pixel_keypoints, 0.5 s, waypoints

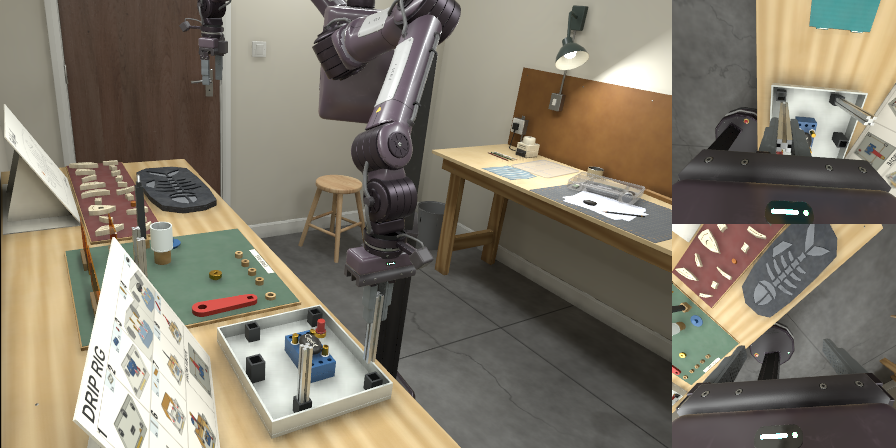R -381 -451 1661, -8 92 39, 12 -38 92, 110. L 66 151 909, -8 92 39, -87 12 -47, 16. Base. Camera 655, 8 -92 -39

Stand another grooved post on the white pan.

R376221500370286500383278500 L551557504538652507547649499 B500500500
